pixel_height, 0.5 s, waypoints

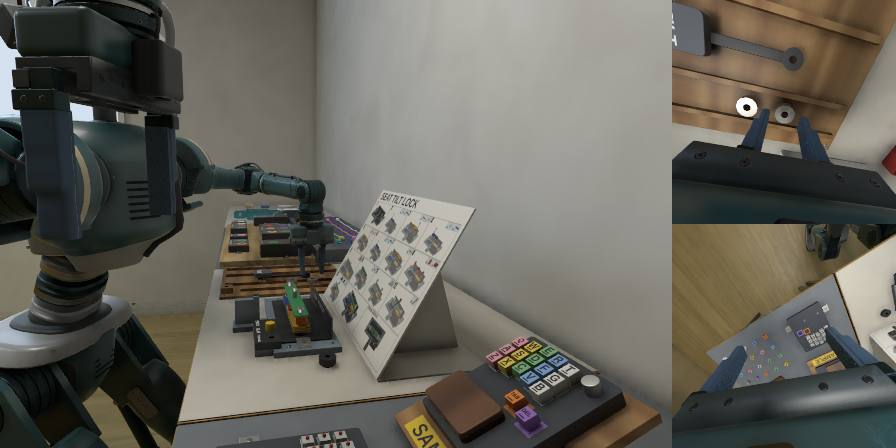R -157 35 304, 0 100 0, 9 0 100, 110. L -62 284 1087, 1 100 1, 98 -1 22, 40. Base. Camera 332, 0 15 99, 100 -1 0

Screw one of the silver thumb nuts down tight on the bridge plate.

L312278021500500500500
